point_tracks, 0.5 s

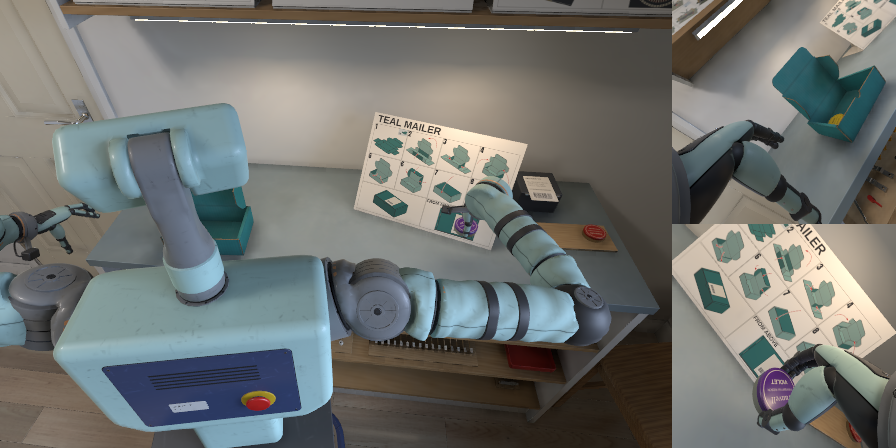R 336 2 980, 2 71 71, 29 -68 67, 52, tips 12 7 104, 18 71 105, 4 72 105. L -608 19 910, 13 46 88, -35 85 -39, 81, tips 12 11 103, 18 -89 104, 3 -90 105. Base. Camera 820, -1 -71 -71
0: (476.3, 188.1, 0.895)
1: (464.2, 233.7, 0.956)
2: (465.8, 214.7, 1.004)
3: (0.012, 0.007, 0.104)
4: (0.018, 0.071, 0.105)
5: (0.004, 0.072, 0.105)
10: (40.6, 206.0, 0.805)
11: (68.0, 249.5, 0.890)
12: (93.8, 213.5, 0.930)
13: (0.012, 0.011, 0.103)
14: (0.018, -0.089, 0.104)
15: (0.003, -0.090, 0.105)
base: (0.000, 0.000, 0.000)

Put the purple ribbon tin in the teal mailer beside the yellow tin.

0: (424.1, 178.8, 0.927)
1: (417.5, 221.9, 0.992)
2: (416.4, 207.2, 1.032)
3: (0.013, 0.024, 0.102)
4: (0.017, 0.059, 0.104)
5: (0.004, 0.066, 0.104)
10: (40.6, 205.9, 0.805)
11: (68.1, 249.4, 0.890)
12: (93.9, 213.4, 0.930)
14: (0.018, -0.089, 0.105)
15: (0.003, -0.089, 0.105)
